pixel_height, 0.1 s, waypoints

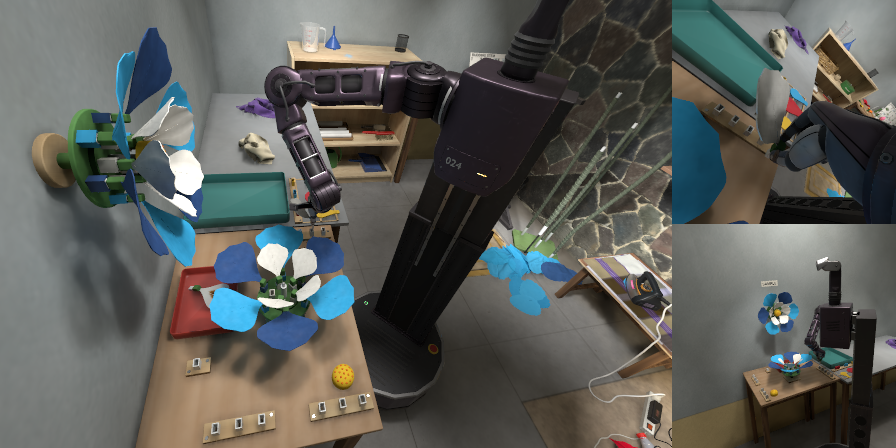R -9 647 676, -2 100 0, -14 -1 99, 4, tips 13 27 104, 13 50 106, 5 38 55, -9 35 49, -18 35 44. Base. Camera 809, 7 70 71, 100 -10 0

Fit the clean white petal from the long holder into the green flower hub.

R310219185500494499496t500508497i501493498m500500500r500500500l501499501 B499500500
